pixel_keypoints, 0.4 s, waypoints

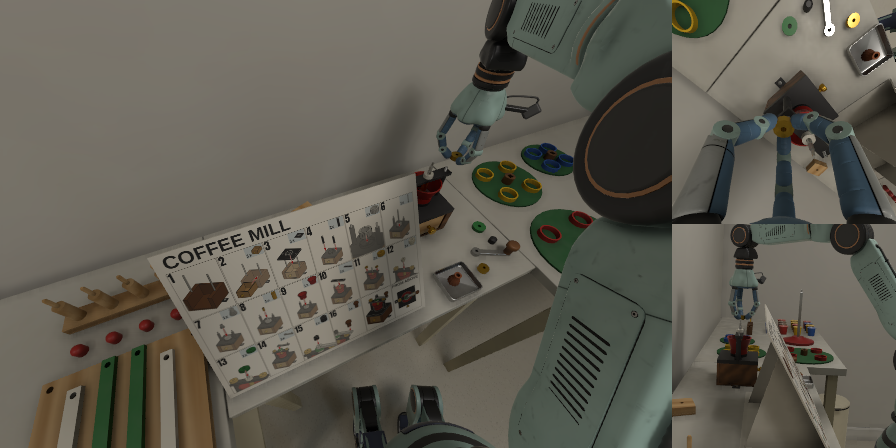R 271 -157 568, 0 62 79, -76 51 -40, 18, tips 0 -17 146, 15 9 146, -15 9 146. Camera 557, 0 -61 -79

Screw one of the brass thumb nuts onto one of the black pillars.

R635325519614397513611406519t500510496i488492493m513493493
